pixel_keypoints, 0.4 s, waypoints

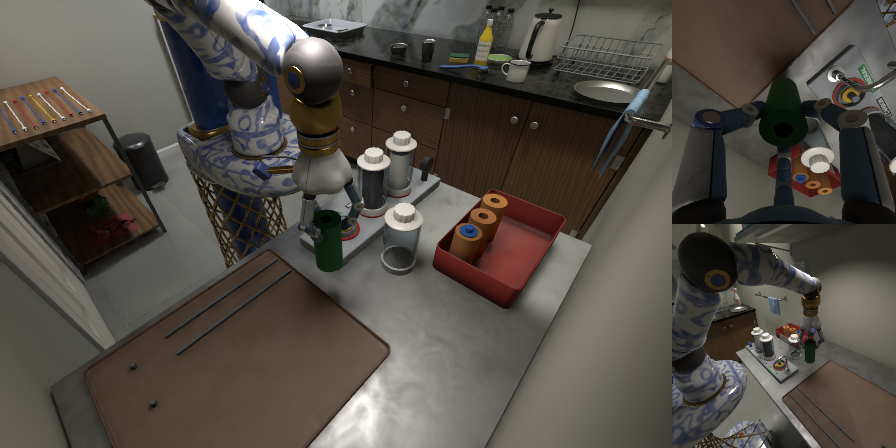R -17 1 567, 4 74 67, 47 -60 64, 43, tips 0 -30 145, 25 14 146, -25 15 145. Base. Camera 582, -4 -74 -67

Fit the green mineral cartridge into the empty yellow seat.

R511349661509444651516424630t500519492i475486487m524486488 B500500500
